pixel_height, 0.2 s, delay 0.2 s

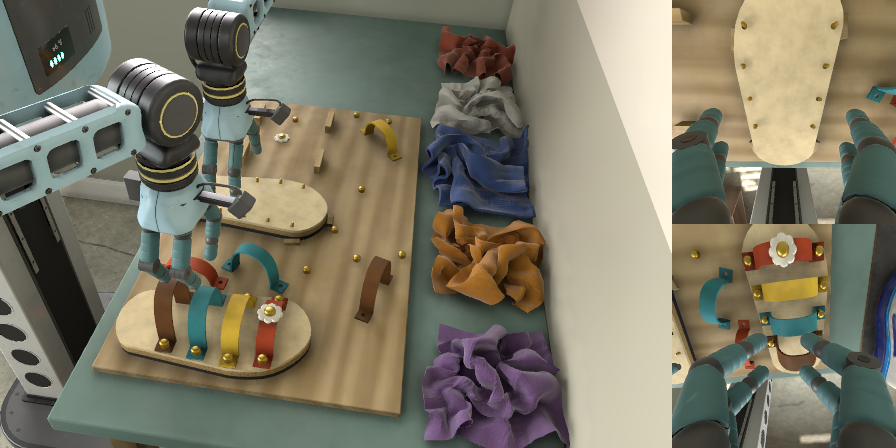R -158 526 481, 0 100 0, -25 0 -97, 30, tips 19 -23 131, 19 23 131, -19 24 131, -19 -24 131. L -135 576 721, 2 100 0, -15 1 -99, 112, tips 19 66 131, 19 -66 131, -19 -66 131, -19 66 131. Base. Camera 663, 3 69 72, 100 -4 0

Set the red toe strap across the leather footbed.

R187261136t500500500i500500500m500500500r500500500 L234170085500500500500t500500500i500500500m500500501r500499500 B500500500
